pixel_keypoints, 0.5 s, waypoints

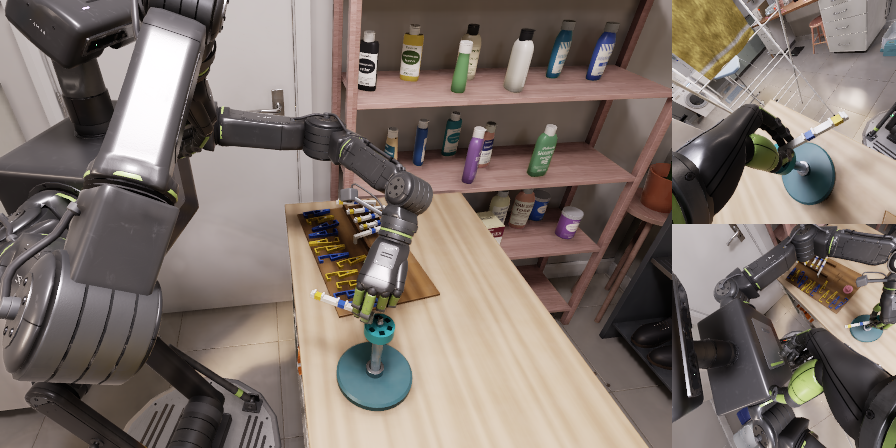R -251 -135 570, -83 38 42, 49 13 86, 49, tips 15 15 124, 21 79 125, 4 79 125, -12 80 122, -27 82 110. L 51 154 770, -14 82 56, 33 -49 81, 6, tips 14 -36 124, 23 -57 126, 6 -57 125, -10 -43 56, -22 -42 51. Base. Camera 759, 2 -81 -59

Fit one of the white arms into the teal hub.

R375279500287333496335361503t500500500i500500500m500500500r500500500l500500500 L538555499528622500525633508t501482494i499510496m500508497r500500500l500500500 B500500500
